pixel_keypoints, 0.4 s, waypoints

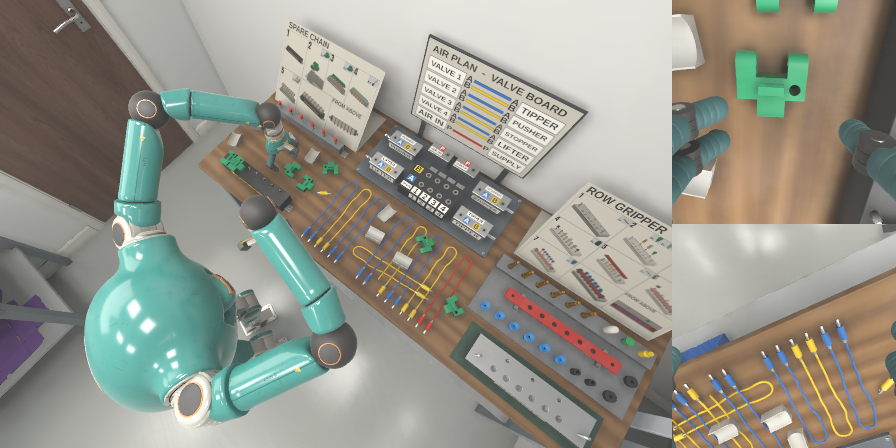R -141 62 862, 6 36 93, -47 -81 34, 126, tips 0 -75 146, 12 74 147, -12 74 147. L -182 -222 1143, 5 37 93, -62 74 -27, 69, tips 0 43 145, 12 -42 147, -12 -42 146. Base. Camera 1905, -6 -36 -93

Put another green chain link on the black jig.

R436511500 L448379515445423513463394515t500500500i500500500m500500500
